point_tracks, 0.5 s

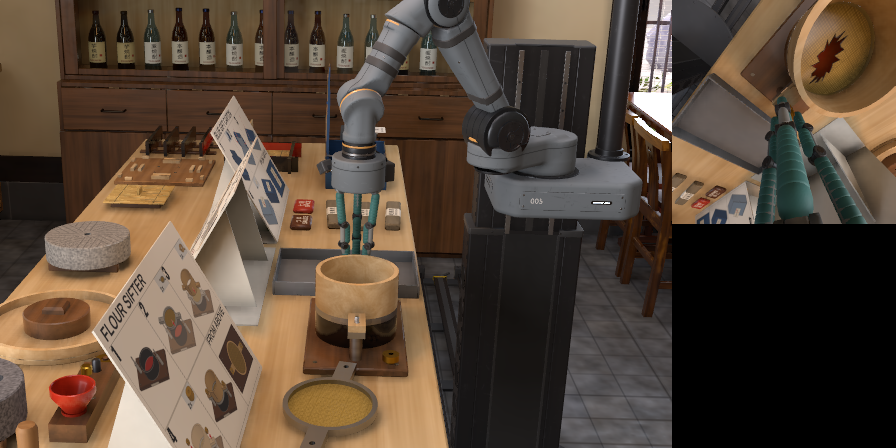R 39 60 1830, -2 94 33, -3 33 -94, 27. Base. Camera 772, 2 -95 -32
0: (356.8, 194.8, 1.791)
1: (355.2, 250.0, 1.852)
2: (354.9, 258.8, 1.808)
base: (0.000, 0.000, 0.000)

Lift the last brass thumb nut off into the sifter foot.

0: (330.6, 194.0, 1.801)
1: (332.6, 249.7, 1.858)
2: (326.8, 256.7, 1.822)
